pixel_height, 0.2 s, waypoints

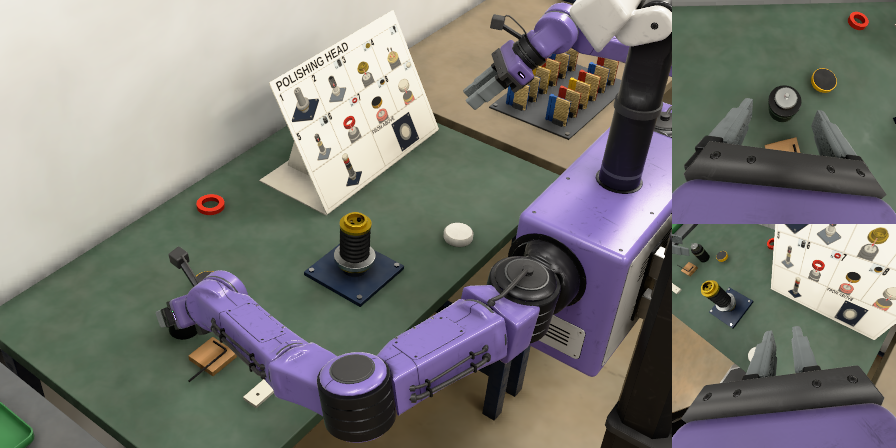R 282 958 1578, -71 71 -2, -3 0 100, 25. L -245 1132 1151, -36 70 62, 87 1 49, 84. Base. Camera 1215, 1 63 78, 100 -1 0

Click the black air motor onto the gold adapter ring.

R472096257 L186304085502488500500 B500500500
